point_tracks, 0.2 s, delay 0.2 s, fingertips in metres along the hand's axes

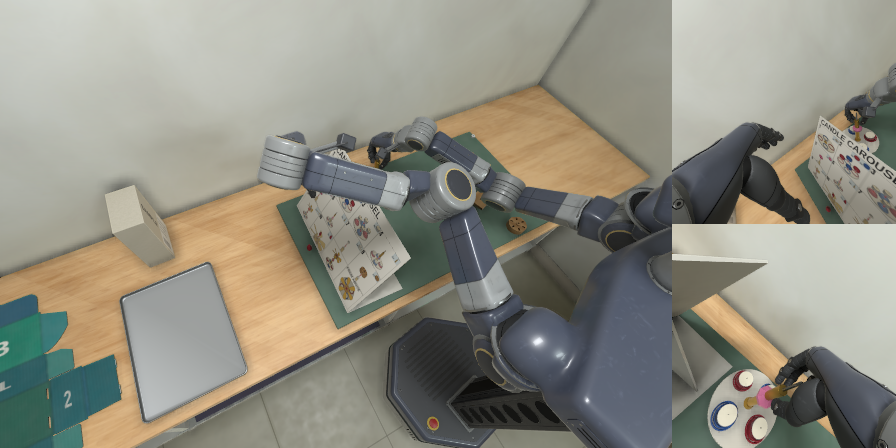R 138 -202 1084, -3 51 86, -57 -72 41, 20, tips 15 29 125, 24 64 126, 6 65 126, -10 41 65, -21 40 59. L -66 -118 723, 13 37 92, 27 88 -39, 96, tips 15 12 123, 21 -106 124, 4 -106 125, -13 -107 122, -28 -104 102. Base. Camera 981, 4 -51 -86
0: (382.9, 133.7, 0.981)
1: (381.0, 165.0, 1.076)
2: (373.5, 157.2, 1.092)
3 thumb: (0.015, 0.029, 0.125)
4 index: (0.024, 0.064, 0.126)
5 middle: (0.006, 0.065, 0.126)
6 ring: (-0.010, 0.041, 0.065)
7 little: (-0.021, 0.040, 0.059)
10: (290.4, 134.9, 0.612)
11: (311.1, 191.2, 0.700)
12: (298.5, 147.6, 0.745)
13 thumb: (0.015, 0.012, 0.123)
14 index: (0.021, -0.106, 0.124)
15 middle: (0.004, -0.106, 0.125)
16 ring: (-0.013, -0.107, 0.122)
17 little: (-0.028, -0.104, 0.102)
base: (0.000, 0.000, 0.000)

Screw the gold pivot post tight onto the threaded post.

0: (382.8, 133.3, 0.980)
1: (383.2, 161.4, 1.083)
2: (371.1, 159.9, 1.084)
3 thumb: (0.015, 0.030, 0.125)
5 middle: (0.006, 0.064, 0.126)
6 ring: (-0.010, 0.040, 0.066)
7 little: (-0.021, 0.039, 0.060)
10: (290.3, 135.0, 0.612)
11: (310.9, 191.3, 0.700)
12: (298.3, 147.7, 0.746)
